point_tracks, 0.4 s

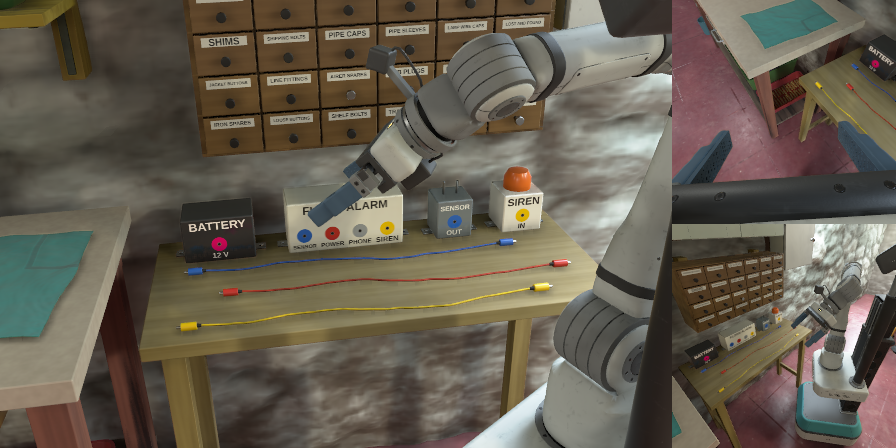R 4 -39 804, -68 48 55, 34 -46 82, 110. Base. Camera 694, -3 -90 -44
0: (413.3, 134.1, 0.737)
1: (318.4, 215.1, 0.751)
2: (355.5, 168.5, 0.857)
base: (0.000, 0.000, 0.000)

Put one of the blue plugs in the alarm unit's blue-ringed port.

0: (412.6, 169.5, 0.755)
1: (320.1, 248.0, 0.769)
2: (356.2, 198.4, 0.875)
